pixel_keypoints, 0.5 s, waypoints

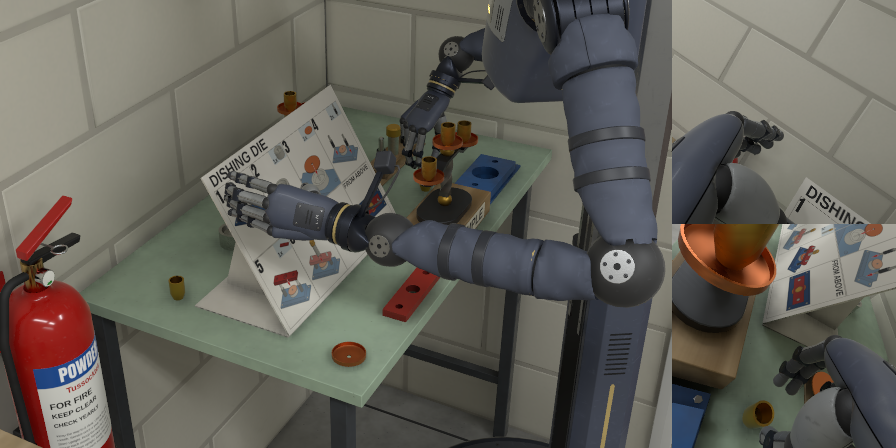R 186 -133 2001, 1 86 51, -69 38 -61, 39, tips 15 20 124, 24 74 125, 6 74 125, -10 40 65, -21 39 59. L -97 -58 1435, -42 -29 86, 89 8 46, 96, tips 15 12 123, 21 -106 124, 4 -106 125, -13 -107 122, -28 -104 102. Base. Camera 989, -2 -86 -51

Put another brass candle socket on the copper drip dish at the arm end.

R591349511598419511578436509t500499501i500501501m500501501r500500501l500500501 L465474500 B500500500
